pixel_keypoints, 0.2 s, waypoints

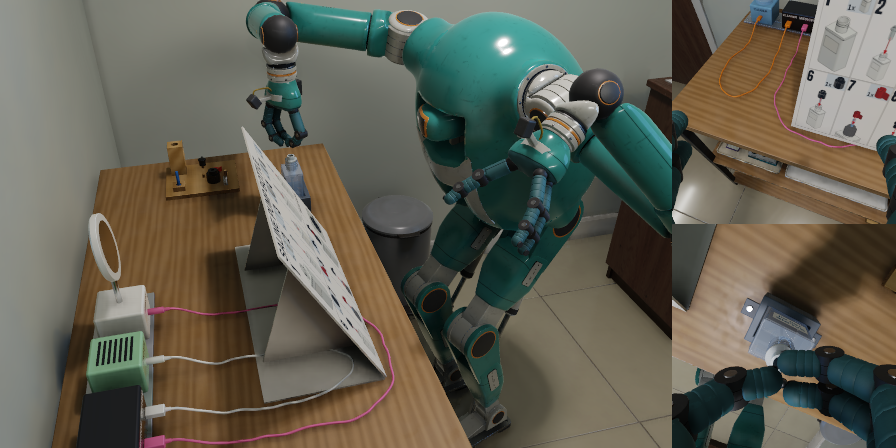R -106 -168 1343, 1 84 54, -69 -38 62, 0, tips 0 -10 129, 12 5 130, -12 6 131. L 214 -10 899, -67 75 -1, -50 -44 75, 126, tips 0 75 145, 12 -74 147, -12 -74 147. Base. Camera 1542, -2 -84 -55

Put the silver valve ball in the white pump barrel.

R448313506456395504448389507t500500499i500500500m500498499 L704395500
